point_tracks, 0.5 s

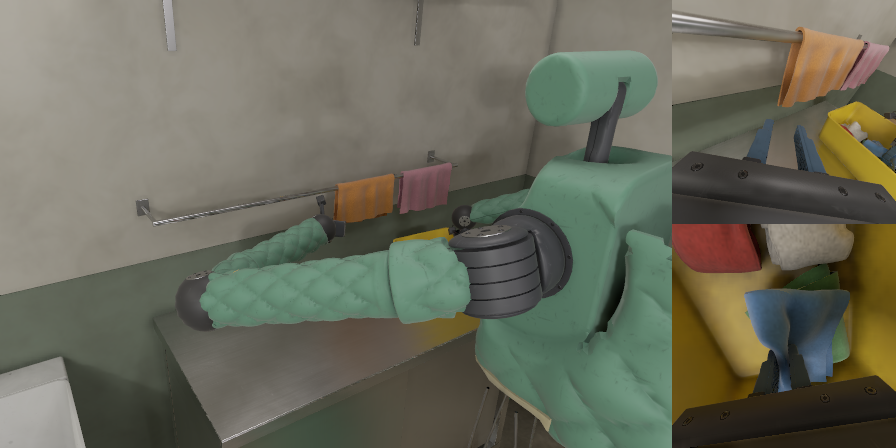R 449 175 1799, 3 95 32, 88 -17 45, 14. L -14 6 1624, 14 -5 99, 99 9 -13, 30. Base. Camera 948, 3 -92 -40
0: (462.3, 240.6, 1.761)
1: (456.8, 273.1, 1.792)
2: (464.1, 271.0, 1.807)
10: (324.7, 227.0, 1.506)
11: (338.3, 225.6, 1.621)
12: (322.9, 224.2, 1.628)
base: (0.000, 0.000, 0.000)

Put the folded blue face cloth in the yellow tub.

0: (454.4, 248.4, 1.757)
1: (449.4, 280.7, 1.788)
2: (456.0, 278.8, 1.801)
10: (324.7, 227.0, 1.506)
11: (338.2, 225.7, 1.621)
12: (322.9, 224.2, 1.628)
